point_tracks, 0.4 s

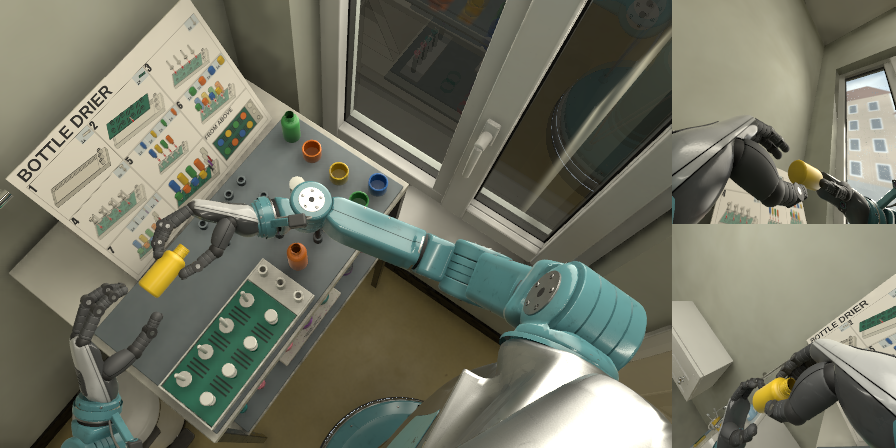R -236 53 837, -59 76 -29, -78 -62 -4, 30, tips 15 24 125, 21 69 125, 4 69 125. L -282 117 814, 59 -75 29, 57 65 51, 51, tips 15 -14 125, 21 -80 126, 4 -80 125. Base. Camera 1035, 1 -36 -93
0: (225.8, 198.0, 0.871)
1: (186.4, 270.1, 0.838)
2: (159.0, 248.7, 0.835)
3: (0.015, 0.024, 0.125)
4: (0.021, 0.069, 0.125)
5: (0.004, 0.069, 0.125)
10: (73.6, 376.4, 0.779)
11: (153.5, 320.1, 0.832)
12: (115.9, 291.2, 0.796)
13: (0.015, -0.014, 0.125)
14: (0.021, -0.080, 0.126)
15: (0.004, -0.080, 0.125)
base: (0.000, 0.000, 0.000)

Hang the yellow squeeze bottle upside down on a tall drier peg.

0: (225.9, 197.8, 0.871)
1: (182.4, 266.7, 0.837)
2: (163.2, 251.7, 0.836)
3: (0.015, 0.029, 0.123)
4: (0.021, 0.066, 0.125)
5: (0.004, 0.068, 0.125)
10: (89.9, 358.2, 0.788)
11: (163.1, 299.3, 0.836)
12: (134.5, 277.4, 0.807)
13: (0.015, -0.023, 0.125)
14: (0.021, -0.071, 0.126)
15: (0.004, -0.071, 0.125)
